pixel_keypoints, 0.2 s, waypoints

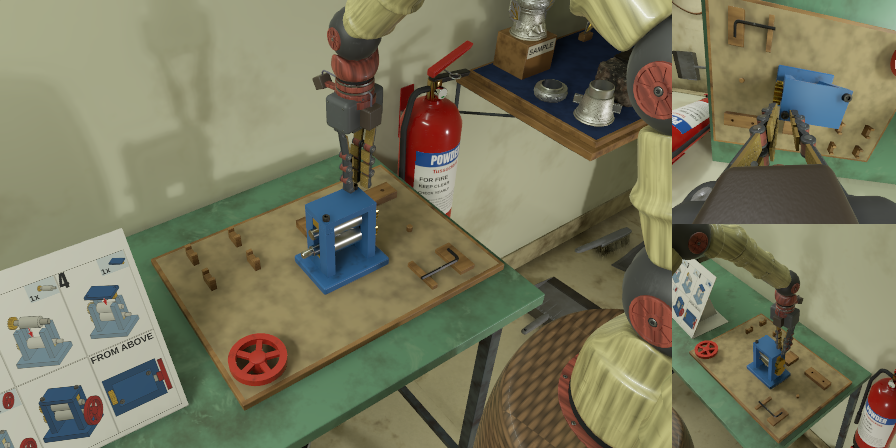R 34 -83 1159, 2 76 65, -70 48 -53, 19. Base. Camera 880, -2 -76 -65

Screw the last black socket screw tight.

R517347500518422504516441496 B501500500
